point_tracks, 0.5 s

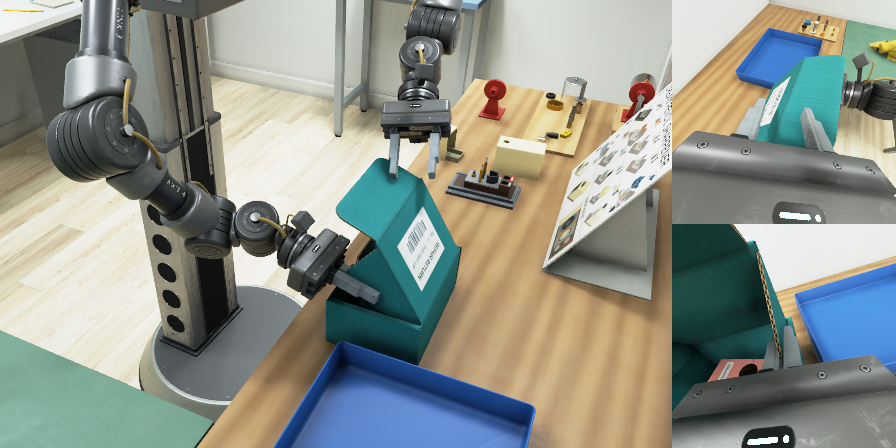R 56 104 961, 86 46 -22, -46 52 -71, 2. L 123 -87 1012, -11 91 -40, -97 -1 25, 50. Base. Camera 752, 2 -82 -57
0: (304.9, 254.4, 0.987)
1: (375.0, 287.3, 0.968)
2: (368.8, 296.0, 0.953)
10: (416.4, 106.4, 1.060)
11: (390.2, 169.2, 1.021)
12: (433.8, 168.7, 1.003)
base: (0.000, 0.000, 0.000)

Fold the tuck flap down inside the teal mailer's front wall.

0: (306.0, 253.1, 0.985)
1: (375.4, 287.8, 0.968)
2: (369.8, 295.7, 0.953)
10: (416.7, 132.4, 1.086)
11: (390.9, 194.6, 1.047)
12: (433.6, 195.1, 1.030)
